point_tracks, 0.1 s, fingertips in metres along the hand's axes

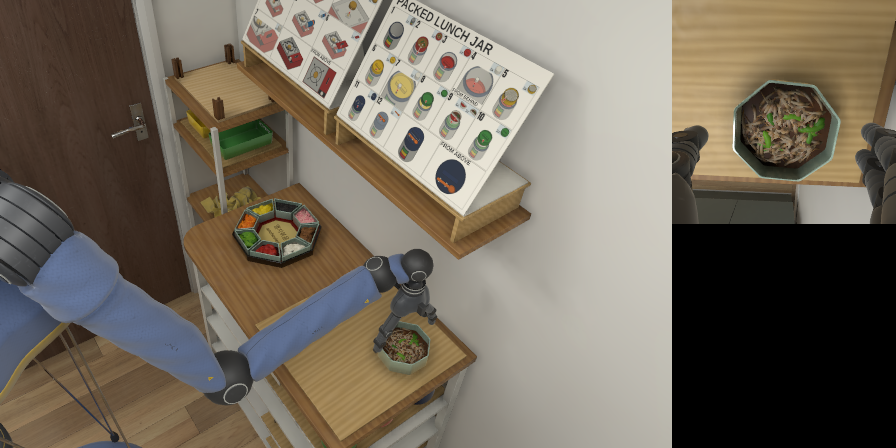R 183 287 1540, -4 72 69, 81 -39 44, 152, tips 0 -90 177, 15 89 178, -15 89 179. Base. Camera 1369, 4 -72 -69
0: (408.6, 301.5, 1.457)
1: (378.2, 344.6, 1.502)
2: (426.7, 314.7, 1.578)
3 thumb: (0.000, -0.090, 0.177)
4 index: (0.015, 0.089, 0.178)
5 middle: (-0.015, 0.089, 0.179)
base: (0.000, 0.000, 0.000)

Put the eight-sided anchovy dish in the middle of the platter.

0: (410.7, 304.5, 1.457)
1: (379.7, 346.7, 1.504)
2: (429.9, 318.5, 1.575)
3 thumb: (0.000, -0.091, 0.176)
